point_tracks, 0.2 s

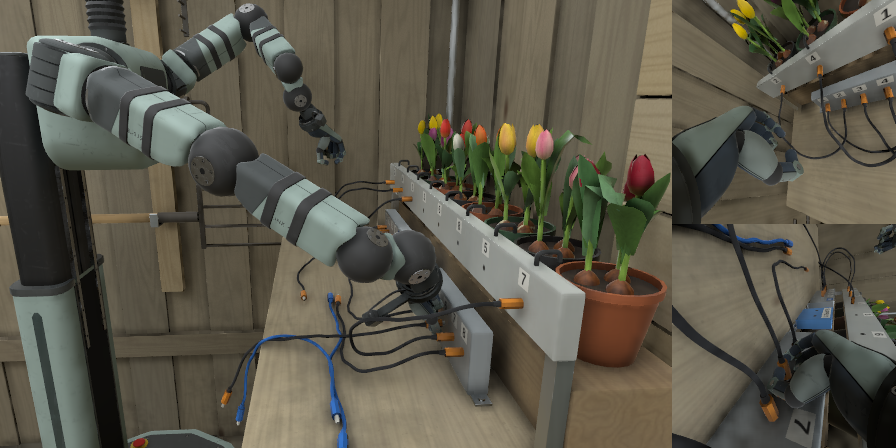R 161 169 745, 49 83 27, -10 -26 96, 0, tips 16 30 88, 16 47 90, 6 38 52, -8 36 47. L -13 -155 1224, 1 97 26, -73 18 -66, 12, tips 14 -22 90, 14 -57 91, 6 -37 63, -8 -34 55. Base. Camera 1198, -1 -97 -26
0: (401.0, 268.6, 0.712)
1: (436.6, 331.2, 0.735)
2: (432.8, 325.1, 0.755)
3: (0.016, 0.030, 0.088)
4: (0.016, 0.047, 0.090)
5: (0.006, 0.038, 0.052)
6: (-0.008, 0.036, 0.047)
10: (329.6, 118.2, 1.194)
11: (325.6, 165.2, 1.214)
12: (334.5, 164.0, 1.235)
13: (0.014, -0.022, 0.090)
14: (0.014, -0.057, 0.091)
15: (0.006, -0.037, 0.063)
16: (-0.008, -0.034, 0.055)
base: (0.000, 0.000, 0.000)

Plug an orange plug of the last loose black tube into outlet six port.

0: (402.8, 266.9, 0.713)
1: (438.9, 329.1, 0.736)
2: (435.1, 323.2, 0.755)
3: (0.018, 0.052, 0.075)
4: (0.021, 0.025, 0.071)
5: (0.006, 0.038, 0.053)
10: (330.0, 118.4, 1.194)
11: (325.9, 165.4, 1.214)
12: (334.9, 164.2, 1.235)
14: (0.014, -0.058, 0.091)
